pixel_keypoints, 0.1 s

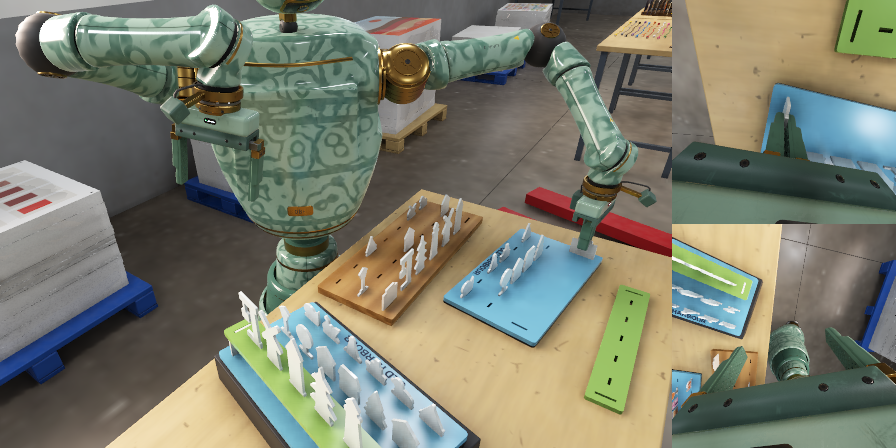R -185 -63 725, -13 86 49, -96 -23 15, 110. L 548 42 1025, 3 85 52, -69 39 -61, 3. Base. Camera 627, -3 -86 -52

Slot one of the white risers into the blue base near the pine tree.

R382326500 L760455500742533494749522506
